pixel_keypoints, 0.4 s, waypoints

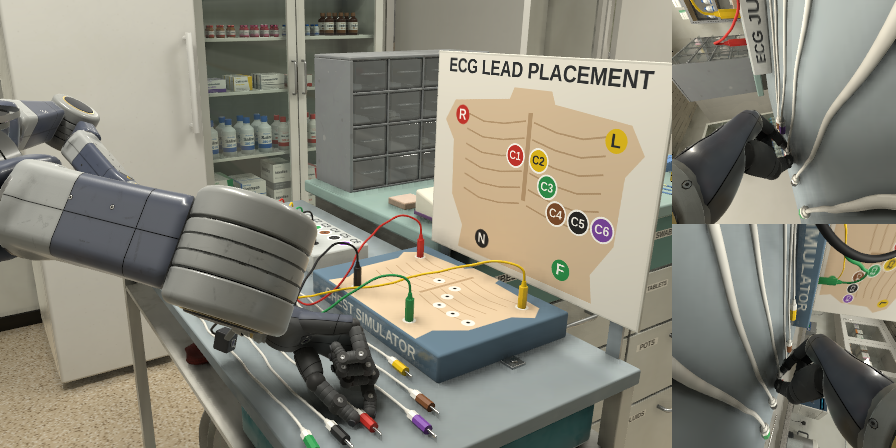R 26 207 690, 43 76 -48, 87 -21 45, 0, tips 14 36 124, 16 58 125, 7 44 67, -10 40 60, -21 40 54. L -312 29 1244, -40 32 86, -85 22 -47, 0, tips 14 -37 124, 16 -59 126, 7 -44 68, -10 -40 60, -21 -40 55. Base. Camera 422, -1 -95 -31

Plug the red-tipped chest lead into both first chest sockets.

R474616489509756494526748494t502510497i502490496m500500497r500501497l500501498 L353479491338512492347508492t502491497i501510497m500500496r500499497l500499497 B500500500
